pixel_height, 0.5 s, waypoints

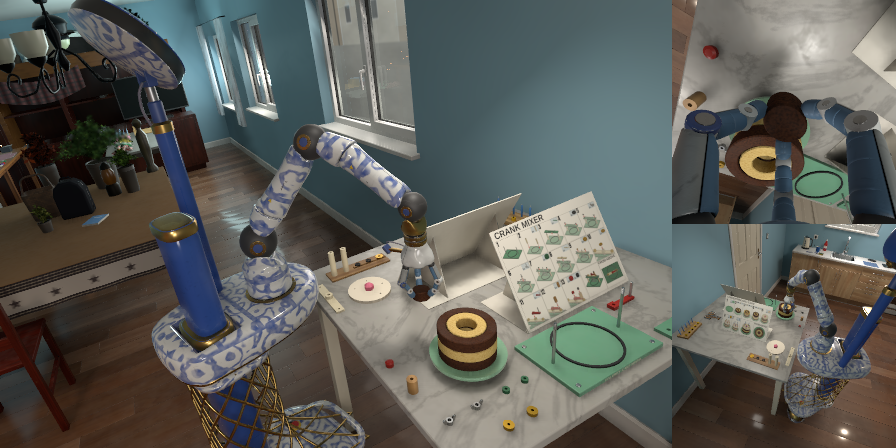R 125 702 1032, 0 100 0, 90 -1 44, 40, tips 0 -27 146, 24 14 146, -26 14 146. Base. Camera 876, -7 41 91, 99 16 0

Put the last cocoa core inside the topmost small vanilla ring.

R455302178500500500486t500508497i491495497m510494496 B500500500
